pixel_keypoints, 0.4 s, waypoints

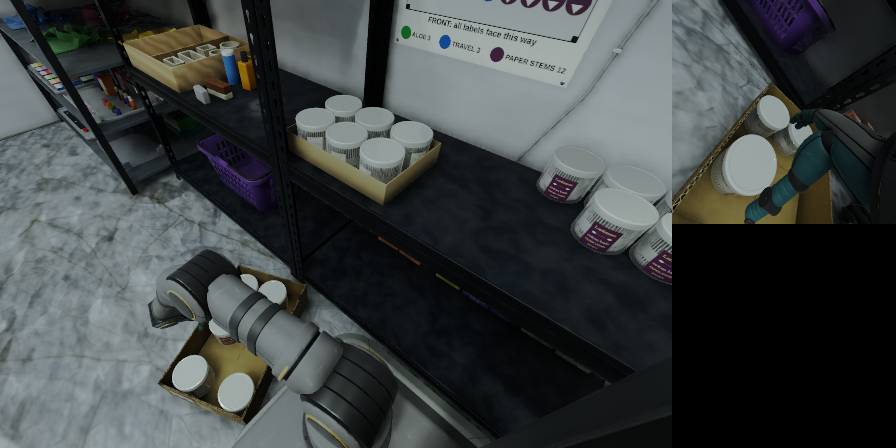R -348 254 910, 0 69 73, 46 -64 61, 81, tips 13 -24 96, 17 102 96, 3 103 97. Base. Head -48 47. Camera 988, 0 -69 -73

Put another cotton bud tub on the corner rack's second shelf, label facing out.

R377616563t500501500i500498501m500498501 E500500
